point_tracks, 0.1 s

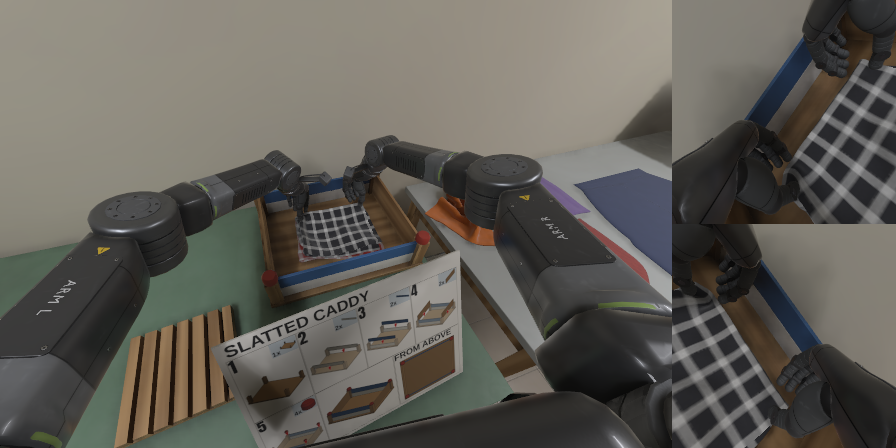R 64 -77 811, 11 76 64, -62 -45 64, 27, tips 15 26 125, 21 68 125, 4 67 126, -13 68 121, -28 70 109. L -106 -36 777, -1 79 62, -9 61 -78, 26, tips 15 -26 124, 21 -67 125, 4 -68 125, -13 -68 122, -27 -70 109. Base. Head -10 48. Camera 623, 0 -67 -75
0: (352.0, 166.6, 0.734)
1: (359.3, 202.4, 0.796)
2: (349.8, 196.9, 0.826)
3: (0.015, 0.026, 0.125)
4: (0.021, 0.068, 0.125)
5: (0.004, 0.067, 0.126)
6: (-0.013, 0.068, 0.121)
7: (-0.028, 0.070, 0.109)
10: (298.4, 177.3, 0.703)
11: (299.9, 216.0, 0.759)
12: (302.8, 207.5, 0.795)
13: (0.015, -0.026, 0.124)
14: (0.021, -0.067, 0.125)
15: (0.004, -0.068, 0.125)
16: (-0.013, -0.068, 0.122)
17: (-0.027, -0.070, 0.109)
base: (0.000, 0.000, 0.000)
head: (-0.173, 0.837)

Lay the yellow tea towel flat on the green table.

0: (352.6, 165.2, 0.730)
1: (359.6, 201.3, 0.792)
2: (350.0, 195.6, 0.822)
3: (0.015, 0.027, 0.124)
4: (0.021, 0.068, 0.126)
5: (0.004, 0.068, 0.125)
7: (-0.027, 0.069, 0.109)
10: (298.0, 175.9, 0.698)
11: (299.6, 214.9, 0.754)
12: (302.5, 206.2, 0.791)
16: (-0.013, -0.067, 0.122)
head: (-0.172, 0.837)
